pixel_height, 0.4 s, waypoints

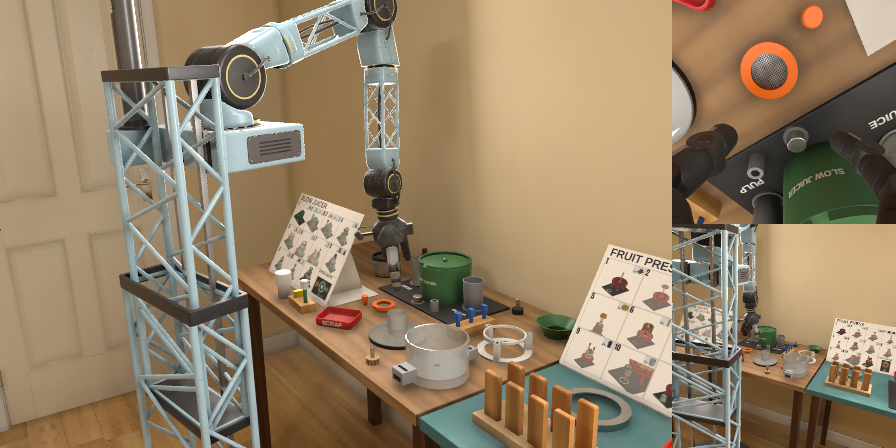R 149 604 1678, 12 99 2, 12 -4 99, 84, tips 0 -54 176, 30 125 156, 0 53 178, -30 121 160. Camera 707, -1 25 97, 100 5 0

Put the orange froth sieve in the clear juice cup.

R383287068502532513505t500497500i500501500m500502500r500503497
